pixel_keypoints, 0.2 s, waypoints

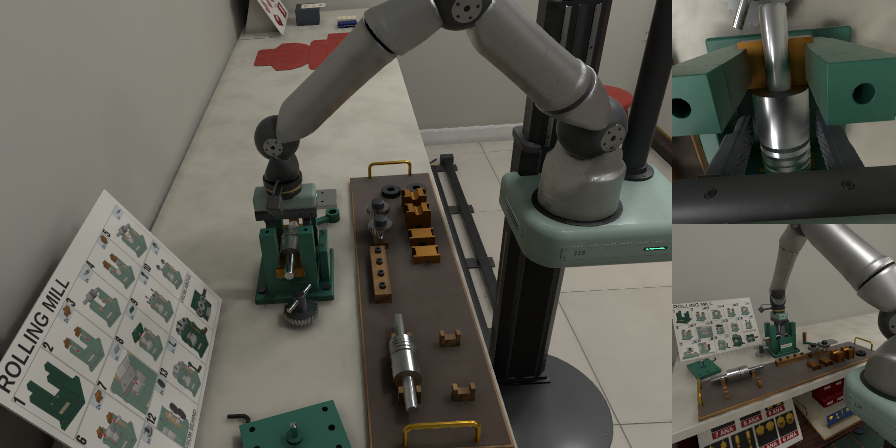R -85 40 1083, 7 83 56, -100 6 2, 53. Base. Camera 718, -7 -83 -56

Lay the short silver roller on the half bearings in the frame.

R448449500476528500435531500 B500500500
